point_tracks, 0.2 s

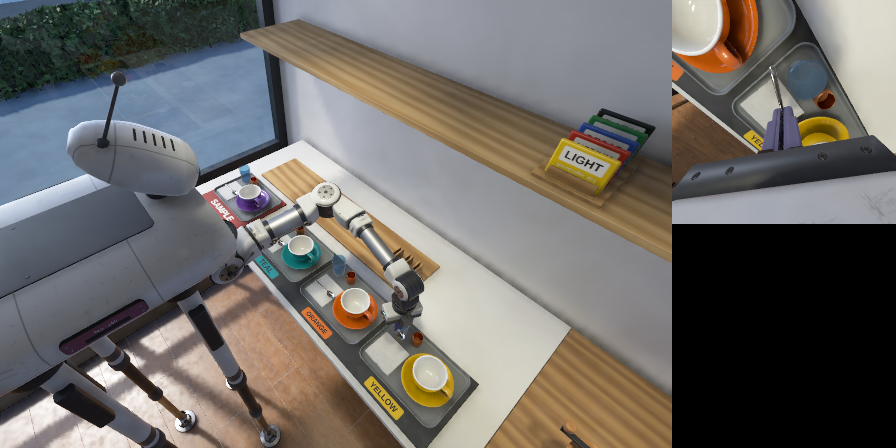R 193 320 1078, -1 69 72, 96 -19 19, 3. Base. Camera 1123, 1 -69 -72
0: (401.9, 305.0, 0.991)
1: (392.9, 325.7, 1.076)
2: (399.6, 323.9, 1.080)
base: (0.000, 0.000, 0.000)

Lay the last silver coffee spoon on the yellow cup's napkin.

0: (396.8, 322.0, 0.990)
1: (388.9, 341.9, 1.073)
2: (394.2, 338.9, 1.080)
